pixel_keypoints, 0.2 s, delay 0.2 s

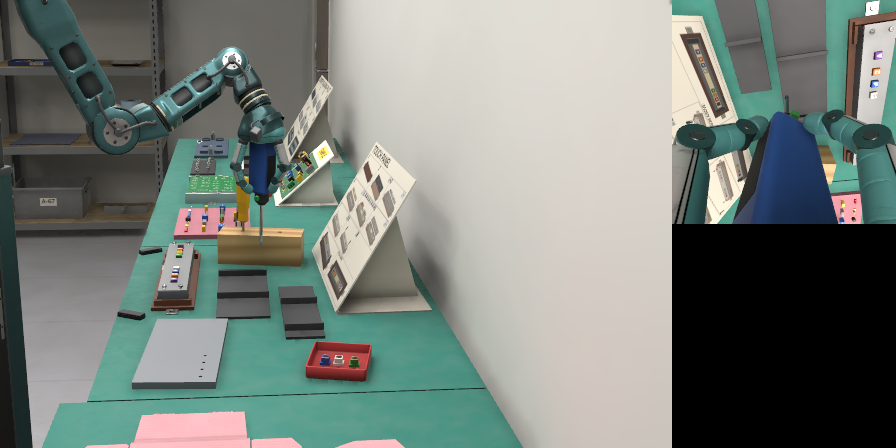R -148 -78 1856, -1 96 27, -85 -15 51, 39, tips 0 -24 151, 25 14 152, -27 16 152. Base. Camera 638, 1 -97 -26

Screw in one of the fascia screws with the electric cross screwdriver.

R373375465382469465367463466t500529484i461480474m539479475 B500500500
